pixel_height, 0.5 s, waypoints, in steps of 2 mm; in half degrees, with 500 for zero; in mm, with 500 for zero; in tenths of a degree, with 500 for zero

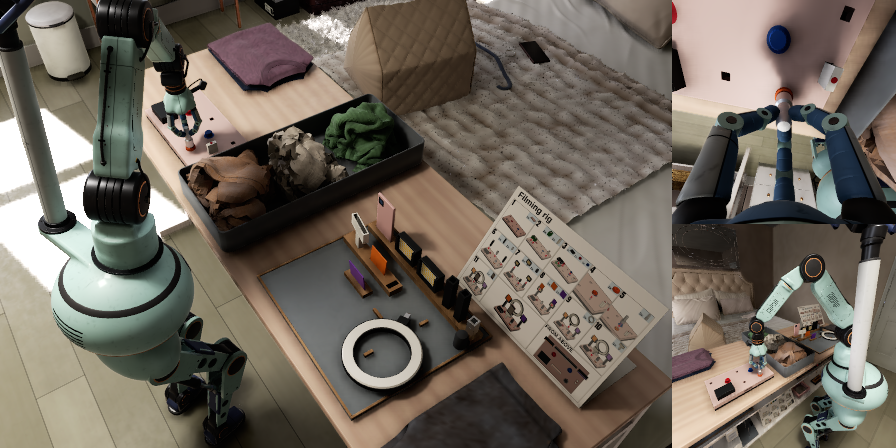R -455 1190 1469, 1 100 1, 30 1 -95, 12, tips 0 -14 146, 12 8 146, -11 7 146. Base. Camera 2098, 0 74 67, 100 1 0

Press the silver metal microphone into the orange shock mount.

R185129454500445499515t500493500i506503500m492504500
